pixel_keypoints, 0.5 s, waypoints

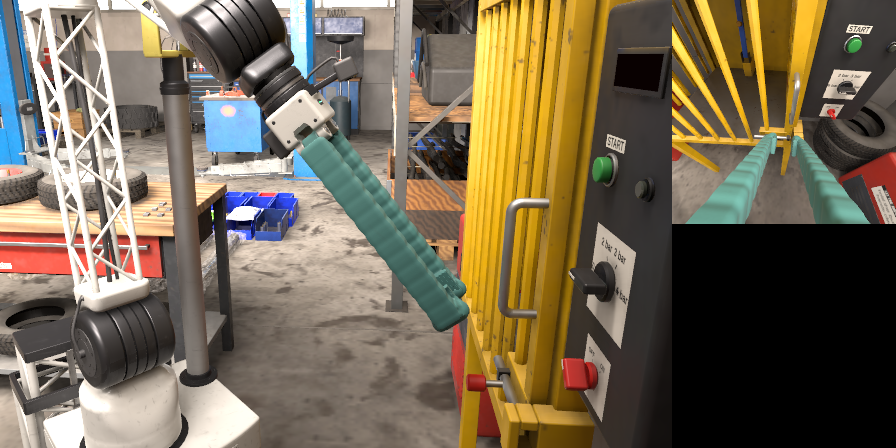R 136 93 708, 62 77 15, -16 31 -94, 38. Camera 1304, 0 -96 -29

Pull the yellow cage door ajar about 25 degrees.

R612420435656535447664559441
